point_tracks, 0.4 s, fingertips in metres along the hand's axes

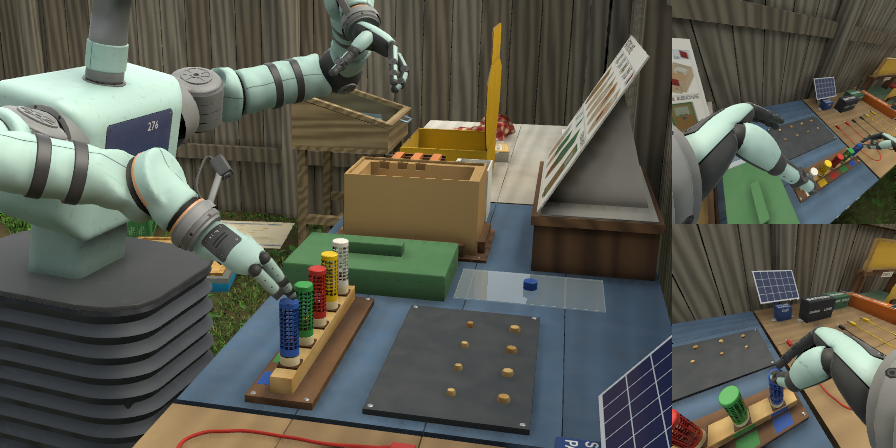R -60 78 1031, 59 61 53, 48 26 -84, 0, tips 13 30 104, 13 49 105, 5 37 62. L 44 -226 1331, -37 80 -48, -92 -23 32, 81, tips 13 10 103, 18 -89 104, 3 -89 105. Base. Camera 1351, 0 -96 -29
0: (217.3, 227.1, 0.968)
1: (280.5, 286.2, 1.039)
2: (287.9, 291.7, 1.022)
3 thumb: (0.013, 0.030, 0.104)
4 index: (0.013, 0.049, 0.105)
5 middle: (0.005, 0.037, 0.062)
10: (390.2, 21.9, 1.388)
11: (333.5, 69.8, 1.347)
12: (394.5, 81.4, 1.314)
13 thumb: (0.013, 0.010, 0.103)
14 index: (0.018, -0.089, 0.104)
15 middle: (0.003, -0.089, 0.105)
base: (0.000, 0.000, 0.000)

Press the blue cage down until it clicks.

0: (217.5, 238.9, 0.973)
1: (280.4, 297.0, 1.044)
2: (287.7, 302.6, 1.027)
3 thumb: (0.013, 0.029, 0.104)
4 index: (0.013, 0.049, 0.104)
5 middle: (0.005, 0.037, 0.063)
10: (389.9, 21.7, 1.389)
11: (333.2, 69.6, 1.348)
12: (394.2, 81.2, 1.315)
